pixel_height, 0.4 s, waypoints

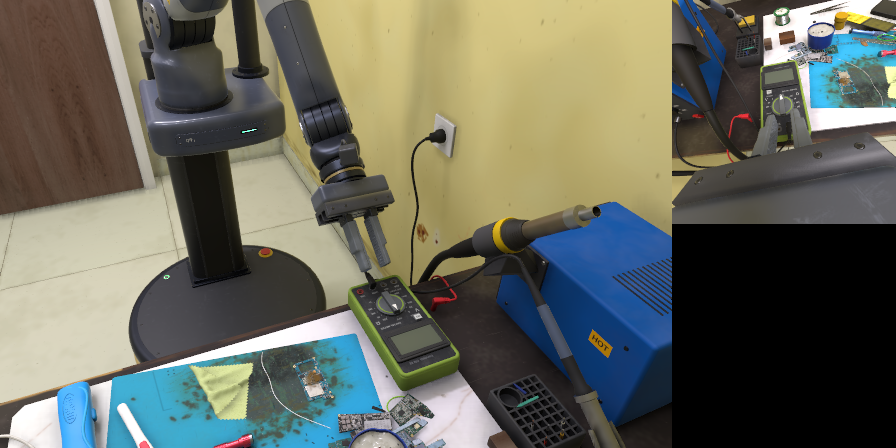R 50 461 558, 31 63 -72, -89 -8 -46, 21. Camera 541, -1 58 82, 100 1 0

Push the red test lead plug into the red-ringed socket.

R387247102524458518500
